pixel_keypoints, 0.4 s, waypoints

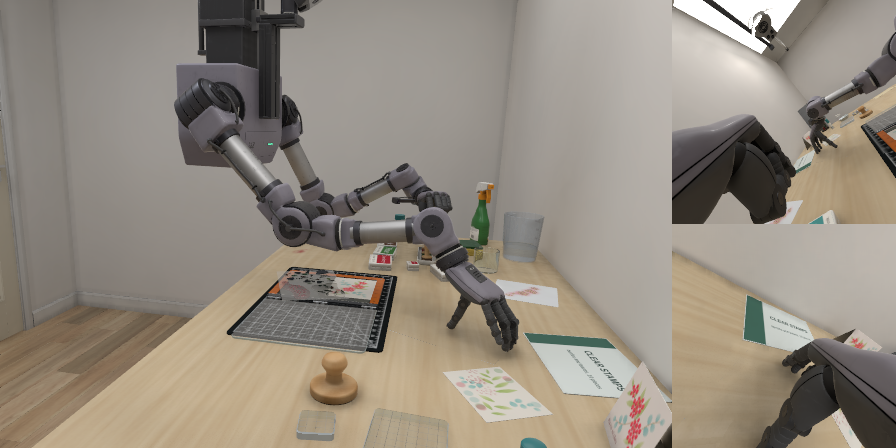R 280 209 909, -2 98 19, 79 14 -60, 96, tips 15 -12 123, 26 106 124, 5 107 125, -16 107 122, -40 102 103. L 277 -1 1316, 9 84 -54, -14 55 82, 0, tips 21 -44 81, 20 -46 124, 5 -44 75, -11 -40 66, -27 -38 60. Base. Camera 400, 3 -98 -20

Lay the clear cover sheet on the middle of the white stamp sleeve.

R647579502t500500500i500500500m500500500r500500500l500500500 L589447500596501500598495500t501501499i500499501m500500500r500500500l500500501 B500500500
